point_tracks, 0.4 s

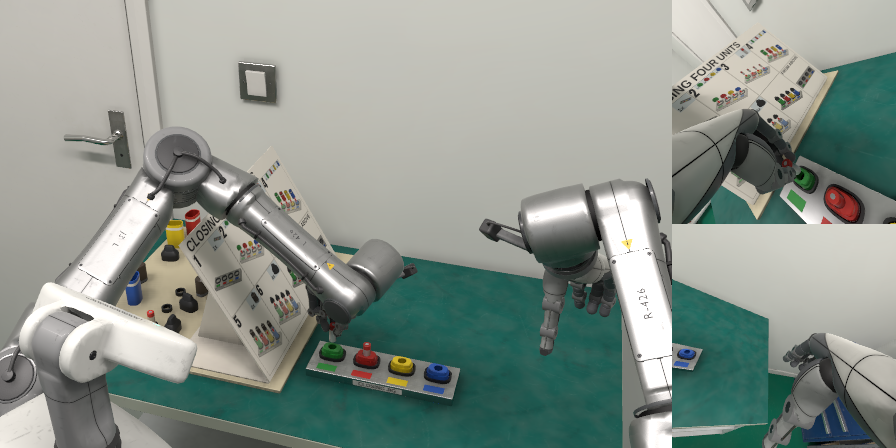R 308 132 1049, 0 87 50, 68 -37 64, 104, tips 9 -10 133, 25 112 135, 7 113 135, -11 113 131. L -6 184 1417, -6 83 56, 62 47 -63, 5, tips 16 -37 134, 26 -60 136, 7 -59 135, -11 -47 60. Base. Camera 959, 0 -86 -50
0: (577.8, 245.1, 0.989)
1: (540.2, 342.3, 1.010)
2: (585.4, 301.1, 1.089)
3: (0.009, -0.010, 0.133)
4: (0.025, 0.112, 0.135)
5: (0.007, 0.113, 0.135)
6: (-0.011, 0.113, 0.131)
10: (335.6, 271.9, 1.350)
11: (336.2, 328.1, 1.409)
12: (327.6, 320.4, 1.425)
13: (0.016, -0.037, 0.134)
14: (0.026, -0.060, 0.136)
15: (0.007, -0.059, 0.135)
16: (-0.011, -0.047, 0.060)
base: (0.000, 0.000, 0.000)

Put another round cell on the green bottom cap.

0: (577.6, 245.0, 0.989)
1: (540.2, 342.2, 1.010)
2: (585.4, 301.1, 1.089)
10: (334.8, 272.0, 1.351)
11: (334.5, 327.3, 1.412)
12: (327.8, 321.3, 1.424)
13: (0.016, -0.045, 0.132)
14: (0.025, -0.054, 0.134)
15: (0.007, -0.057, 0.134)
